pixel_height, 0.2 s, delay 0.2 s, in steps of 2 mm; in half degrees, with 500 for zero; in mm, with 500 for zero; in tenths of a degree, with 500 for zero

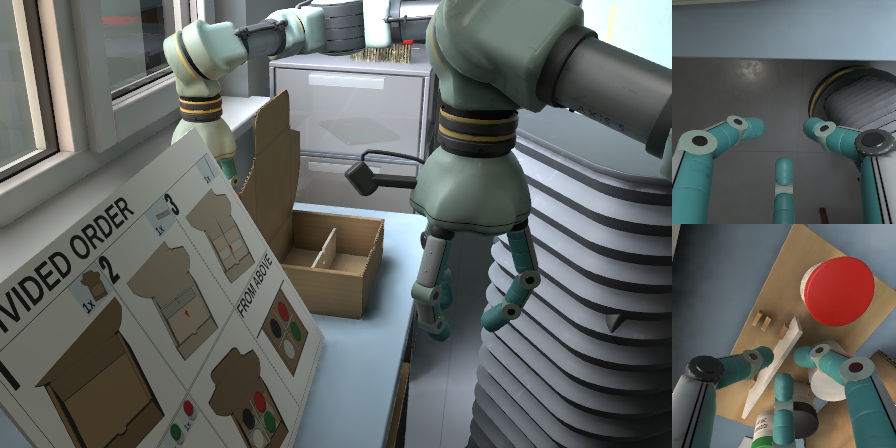R -187 412 959, 0 100 0, 98 0 -22, 21, tips 0 -19 146, 16 9 147, -15 9 147. L 112 309 512, 0 100 0, -32 0 95, 40, tips 0 28 147, 24 -14 147, -24 -14 147. Base. Camera 1199, 1 41 91, 100 -2 0

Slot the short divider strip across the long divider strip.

R208219387500500500485t500507500i493496500m508495499 L458310445500500500501t500500500i500500500m500500500 B500500500
